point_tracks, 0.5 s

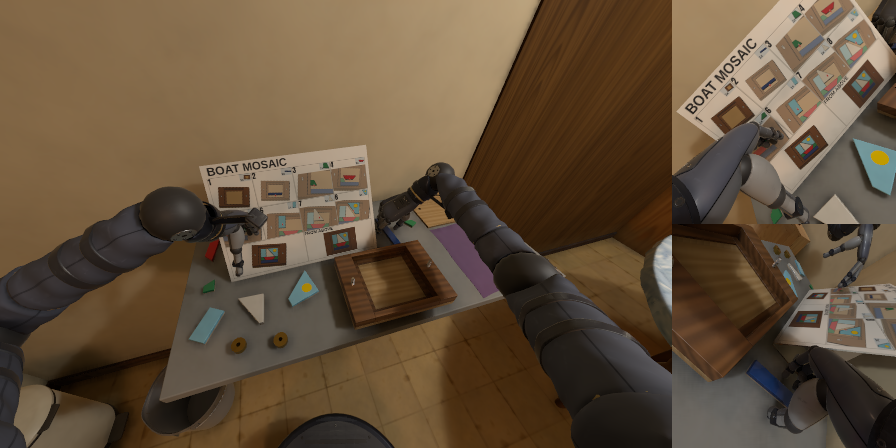R 168 17 728, -9 56 83, -94 24 -26, 29, tips 15 16 124, 15 77 125, 6 44 74, -10 40 66, -21 39 60. L -204 58 513, 0 73 68, 1 68 -73, 96, tips 15 12 123, 21 -106 124, 4 -106 125, -12 -107 122, -28 -104 102. Base. Camera 522, 0 -73 -68
0: (398.8, 205.4, 0.628)
1: (393.4, 226.5, 0.734)
2: (380.2, 230.2, 0.721)
3: (0.015, 0.016, 0.124)
4: (0.015, 0.077, 0.125)
5: (0.006, 0.044, 0.074)
6: (-0.010, 0.040, 0.066)
7: (-0.021, 0.039, 0.060)
10: (228.9, 207.4, 0.432)
11: (237.9, 269.4, 0.471)
12: (252.4, 230.6, 0.556)
13: (0.015, 0.012, 0.123)
14: (0.021, -0.106, 0.124)
15: (0.004, -0.106, 0.125)
16: (-0.012, -0.107, 0.122)
17: (-0.028, -0.104, 0.102)
base: (0.000, 0.000, 0.000)

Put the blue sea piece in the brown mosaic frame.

0: (398.8, 205.1, 0.628)
1: (391.8, 226.8, 0.732)
2: (381.9, 229.5, 0.722)
3: (0.015, 0.025, 0.124)
4: (0.016, 0.069, 0.125)
6: (-0.010, 0.041, 0.067)
base: (0.000, 0.000, 0.001)
